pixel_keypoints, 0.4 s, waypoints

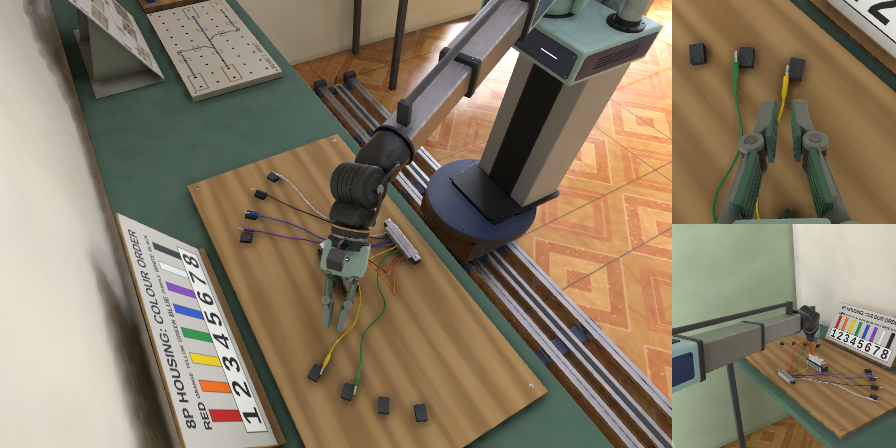R -2 160 741, -17 98 13, -97 -19 14, 11. Camera 747, 1 -62 -78

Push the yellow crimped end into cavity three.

R503590507502693511482687511
